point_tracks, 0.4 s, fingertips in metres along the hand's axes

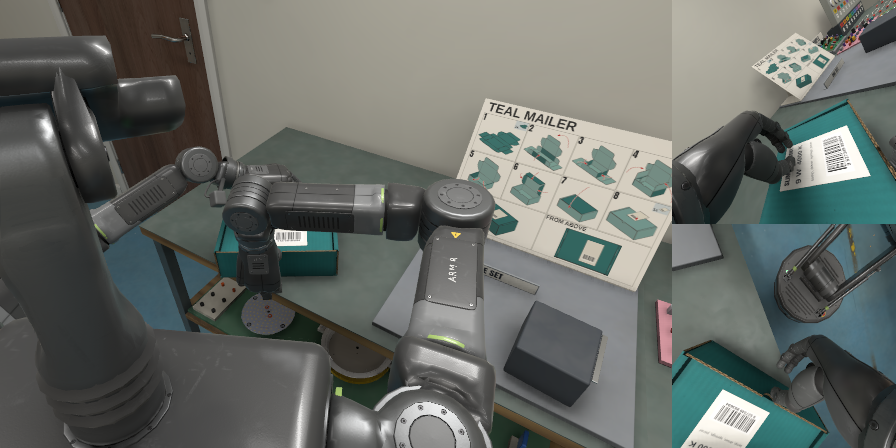R -124 91 797, -5 8 100, 2 100 -8, 29, tips 15 24 124, 23 68 126, 6 69 125, -10 41 66, -21 39 60. L -96 -34 884, 39 62 69, -87 49 5, 12, tips 17 -35 123, 23 -61 125, 7 -61 125, -10 -40 66, -21 -39 59. Base. Camera 1441, 3 -76 -65
0: (265.1, 271.0, 0.677)
1: (272.6, 256.3, 0.799)
2: (272.7, 281.1, 0.795)
3 thumb: (0.015, 0.024, 0.124)
4 index: (0.023, 0.068, 0.126)
5 middle: (0.006, 0.069, 0.125)
6 ring: (-0.010, 0.041, 0.066)
7 little: (-0.021, 0.039, 0.060)
10: (263.7, 168.8, 0.802)
11: (285.2, 210.9, 0.885)
12: (297.6, 203.8, 0.884)
13 thumb: (0.017, -0.035, 0.123)
14 index: (0.023, -0.061, 0.125)
15 middle: (0.007, -0.061, 0.125)
16 ring: (-0.010, -0.040, 0.066)
17 little: (-0.021, -0.039, 0.059)
base: (0.000, 0.000, 0.000)

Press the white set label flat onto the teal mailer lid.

0: (265.4, 270.6, 0.679)
1: (272.8, 255.6, 0.800)
2: (272.9, 281.4, 0.796)
3 thumb: (0.015, 0.023, 0.125)
4 index: (0.023, 0.068, 0.125)
7 little: (-0.021, 0.039, 0.059)
10: (264.1, 168.9, 0.816)
11: (282.5, 211.6, 0.900)
12: (299.5, 202.0, 0.898)
13 thumb: (0.006, -0.023, 0.125)
15 middle: (0.006, -0.061, 0.125)
16 ring: (-0.011, -0.040, 0.066)
